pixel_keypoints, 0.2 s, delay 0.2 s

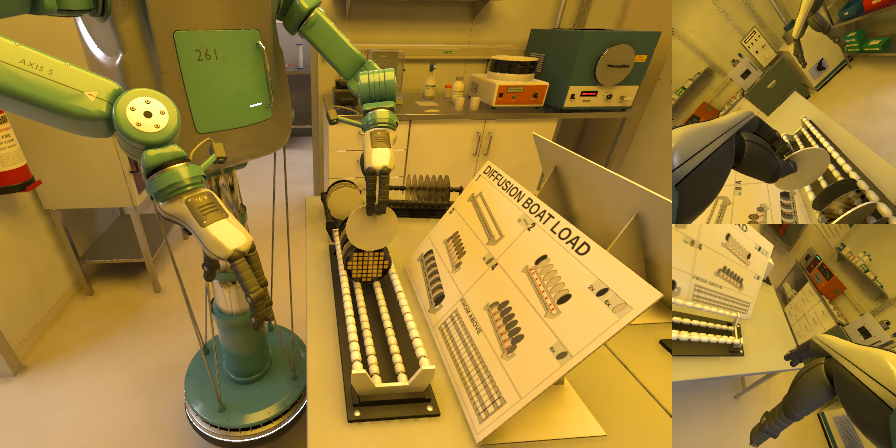R -129 88 459, -1 87 50, 75 33 -57, 96, tips 15 -12 123, 21 106 124, 4 106 125. L 67 -30 655, -1 91 42, -7 -42 90, 0, tips 15 -40 124, 21 -52 125, 4 -53 124. Base. Camera 517, 1 -87 -50

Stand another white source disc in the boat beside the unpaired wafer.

R384476501 L537430552533517547534524548t501491497i499506498m500503499 B500500500
